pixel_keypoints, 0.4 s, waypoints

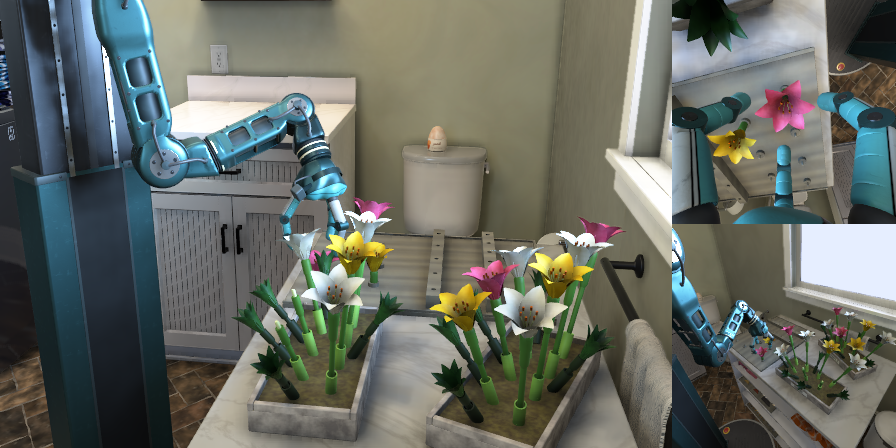R -30 32 1380, 0 95 32, -61 -25 76, 82, tips 0 -50 153, 43 25 153, -42 24 153. Base. Camera 585, 0 -95 -32

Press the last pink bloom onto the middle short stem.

R481440502499542500467519503t500500500i500500500m501500499 B500500500
